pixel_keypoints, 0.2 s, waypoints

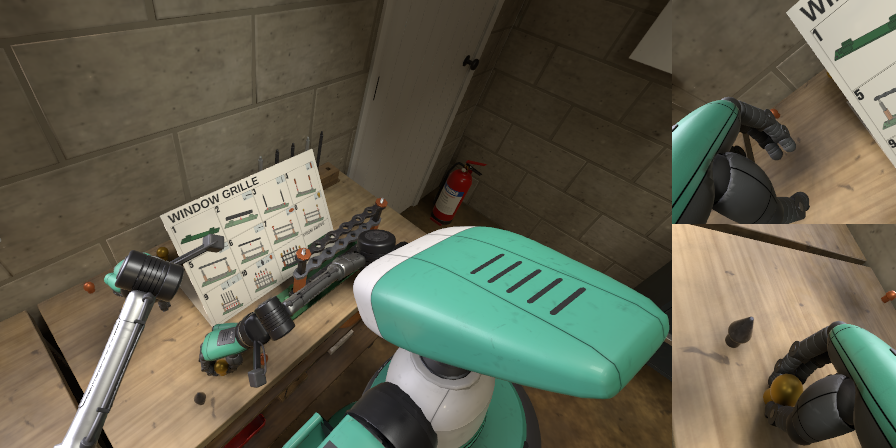R -245 312 770, -15 70 69, -99 -9 -12, 10, tips 16 34 124, 24 60 125, 6 58 125, -9 41 58, -20 38 56. L -330 131 652, -14 67 73, 70 59 -41, 39, tips 15 -20 124, 24 -74 126, 7 -74 125, -10 -40 66, -21 -39 59. Base. Camera 815, 15 -69 -71

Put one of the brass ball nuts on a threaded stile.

R382670490392710490382710492t501511497i499495498m501494498r500500499l501500500 L304545500330622498312588502t500500500i500499500r500500499l500500499 B500500500
